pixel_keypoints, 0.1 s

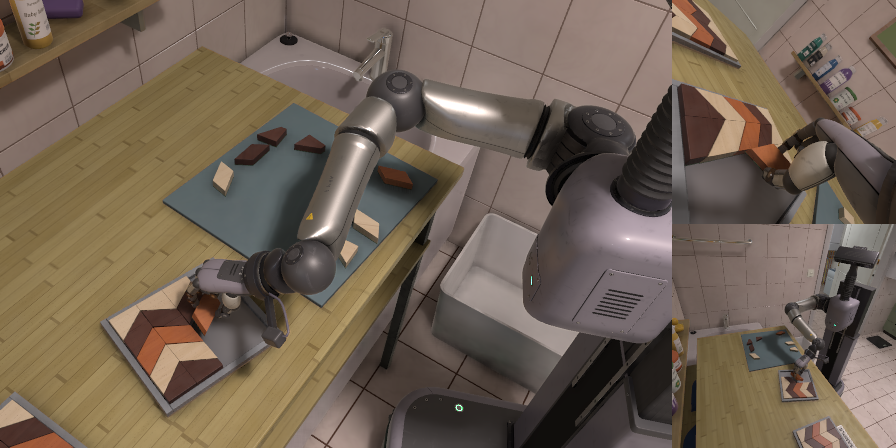R -189 121 903, -36 56 75, -90 -43 -11, 15, tips 13 20 104, 12 56 105, 6 38 53, -9 36 47. Base. Camera 1618, 8 -66 -75

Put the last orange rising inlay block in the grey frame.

R388562502377627501364620503t501511497i502489497m500500501r500500501
